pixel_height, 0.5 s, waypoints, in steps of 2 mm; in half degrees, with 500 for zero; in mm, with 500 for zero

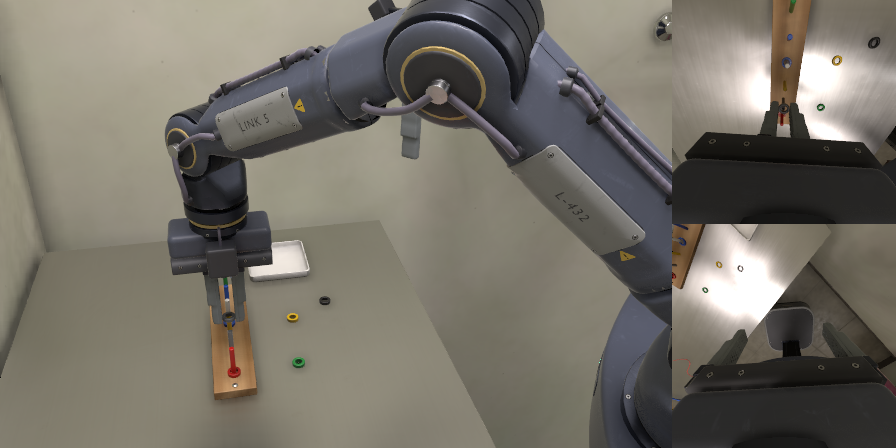R 125 323 795, 0 100 0, 56 0 83, 110. L -129 485 633, 1 100 0, 98 -1 19, 15. Camera 1411, 0 50 87, 100 0 0

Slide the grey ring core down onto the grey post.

R432132544500500500500 L228320459500500500494
